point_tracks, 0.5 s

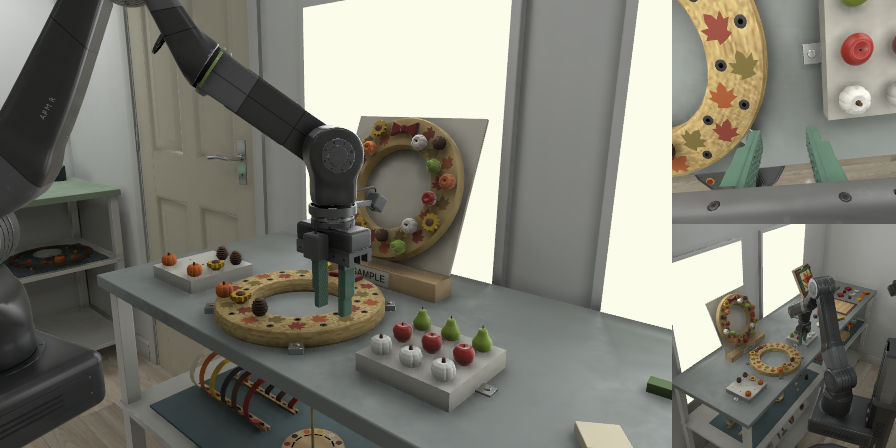R -5 118 777, 0 97 23, 70 17 -69, 40. Base. Camera 384, 0 -97 -23
0: (331.8, 224.1, 0.749)
1: (318.3, 296.4, 0.798)
2: (346.4, 307.3, 0.756)
base: (0.000, 0.000, 0.000)

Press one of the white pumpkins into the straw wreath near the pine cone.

0: (403.1, 236.1, 0.685)
1: (383.3, 314.1, 0.733)
2: (418.8, 326.7, 0.693)
